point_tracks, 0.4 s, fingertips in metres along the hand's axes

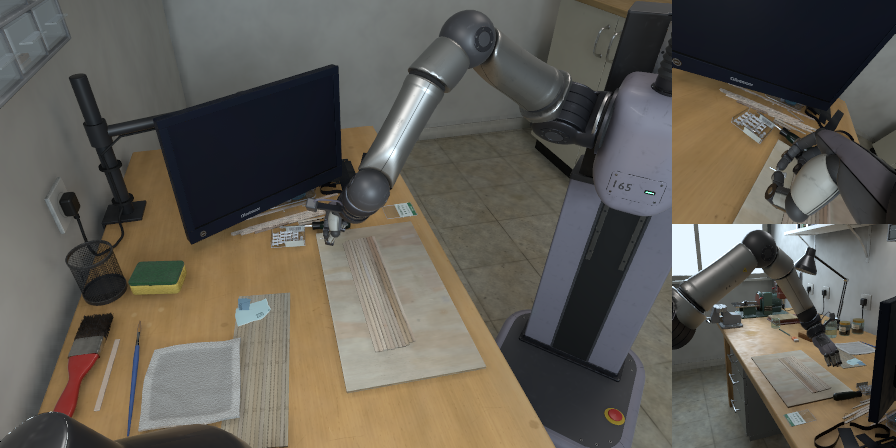R -19 30 952, -31 81 50, -7 -55 83, 0, tips 15 27 90, 17 43 91, 5 37 56, -8 35 50. Camera 648, -4 -80 -59
0: (344.6, 187.7, 0.891)
1: (325.9, 241.0, 0.943)
2: (325.3, 235.3, 0.960)
3 thumb: (0.015, 0.027, 0.090)
4 index: (0.017, 0.043, 0.091)
5 middle: (0.005, 0.037, 0.056)
6 ring: (-0.008, 0.035, 0.050)

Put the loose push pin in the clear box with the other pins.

0: (304.1, 178.3, 0.952)
1: (289.6, 229.3, 1.003)
2: (289.5, 224.2, 1.020)
3 thumb: (0.015, 0.030, 0.089)
4 index: (0.017, 0.040, 0.090)
